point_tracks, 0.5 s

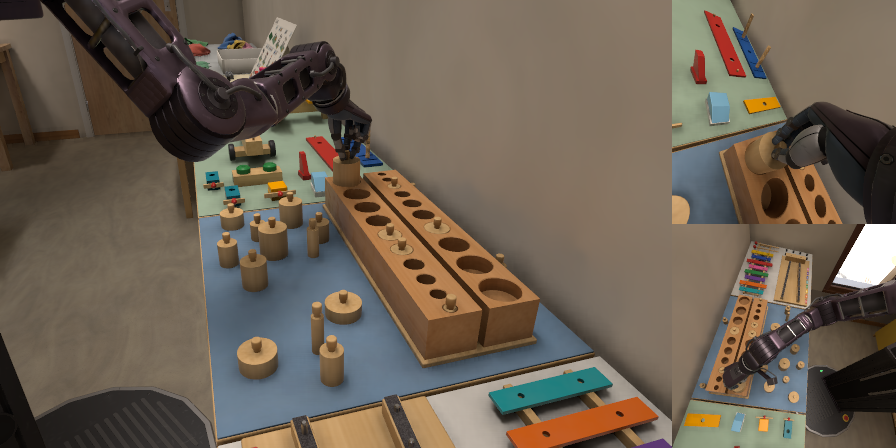R 18 -134 922, 2 89 47, 63 -37 68, 3, tips 12 31 105, 21 46 105, 5 48 105, -8 35 47, -18 35 43. Base. Camera 423, -1 -89 -45
0: (344.1, 87.5, 0.866)
1: (340.8, 153.8, 0.914)
2: (348.5, 150.4, 0.930)
3: (0.012, 0.031, 0.105)
4: (0.021, 0.046, 0.105)
5: (0.005, 0.048, 0.105)
6: (-0.008, 0.035, 0.047)
7: (-0.018, 0.035, 0.043)
base: (0.000, 0.000, 0.000)

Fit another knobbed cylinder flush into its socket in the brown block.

0: (344.1, 94.6, 0.872)
1: (341.4, 159.8, 0.921)
2: (348.0, 156.9, 0.935)
3: (0.014, 0.044, 0.100)
4: (0.019, 0.040, 0.103)
5: (0.005, 0.042, 0.102)
